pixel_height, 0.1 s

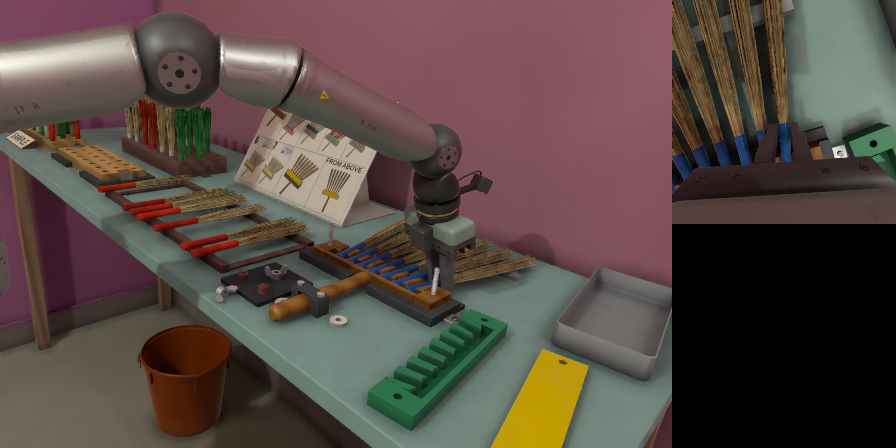R 200 347 730, 22 97 14, 53 0 -85, 18. Camera 373, 3 34 94, 100 -8 0

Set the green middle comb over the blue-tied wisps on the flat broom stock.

R440275032500500500509
